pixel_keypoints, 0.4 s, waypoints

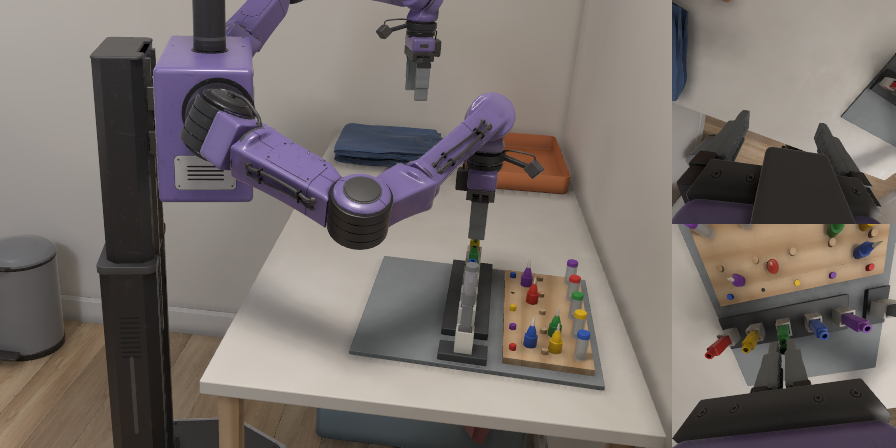R 257 12 1452, -3 93 38, -21 36 -91, 11. L 182 -305 1815, -4 92 38, 11 38 -92, 94. Base. Camera 1506, 4 -92 -38

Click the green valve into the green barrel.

R645417501637507497637513504 L583219500 B500500500
